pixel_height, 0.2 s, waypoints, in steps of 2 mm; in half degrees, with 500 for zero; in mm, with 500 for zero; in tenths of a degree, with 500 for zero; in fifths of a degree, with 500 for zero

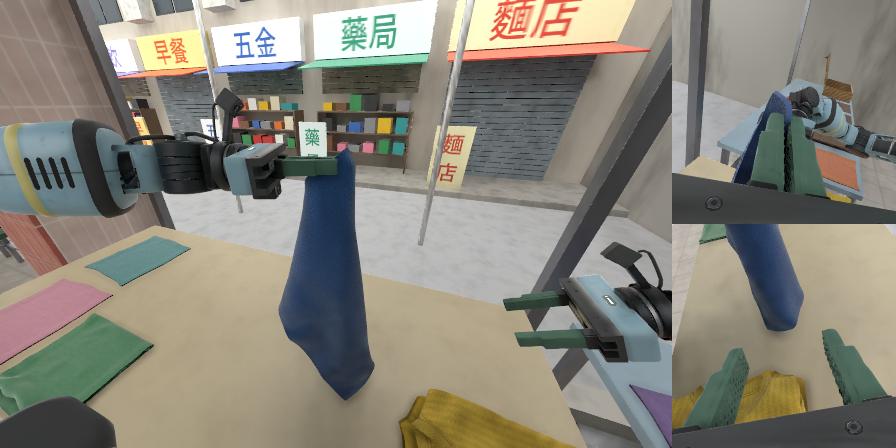R 296 310 252, -81 50 30, 34 -1 94, 59. L -10 77 319, 100 -3 -6, -6 1 -100, 3. Base. Head 20 28. Camera 1423, 0 47 88, 100 0 0

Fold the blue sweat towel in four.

R518320556 L324165673500511500502 B500500500
